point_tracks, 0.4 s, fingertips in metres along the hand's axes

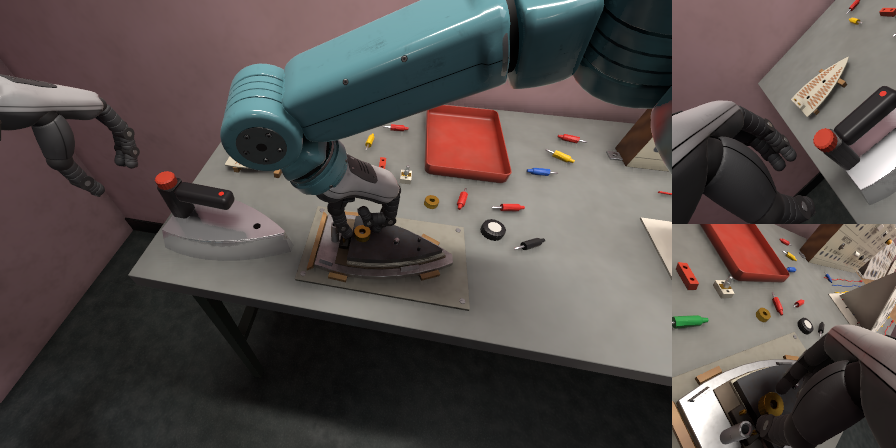R 37 5 449, 0 64 77, 98 -16 13, 15, tips 15 26 124, 15 68 125, 7 44 74. L -285 -67 400, 0 63 77, -25 75 -61, 38, tips 15 -20 125, 24 -73 126, 7 -74 126. Base. Camera 1204, 0 -63 -77
0: (368.2, 159.5, 0.357)
1: (349.1, 228.8, 0.447)
2: (373.3, 224.8, 0.452)
3 thumb: (0.015, 0.026, 0.124)
4 index: (0.015, 0.068, 0.125)
5 middle: (0.007, 0.044, 0.074)
10: (40.4, 75.4, 0.307)
11: (91.7, 185.6, 0.382)
12: (123.7, 155.7, 0.418)
13 thumb: (0.015, -0.020, 0.125)
14 index: (0.024, -0.073, 0.126)
15 middle: (0.007, -0.074, 0.126)
base: (0.000, 0.000, 0.000)

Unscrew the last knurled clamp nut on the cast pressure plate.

0: (368.2, 162.9, 0.360)
1: (351.8, 230.2, 0.451)
2: (370.7, 226.8, 0.455)
3 thumb: (0.015, 0.032, 0.124)
4 index: (0.015, 0.065, 0.125)
5 middle: (0.007, 0.043, 0.074)
10: (40.6, 75.2, 0.307)
11: (91.9, 185.5, 0.382)
12: (123.9, 155.5, 0.418)
15 middle: (0.008, -0.074, 0.126)
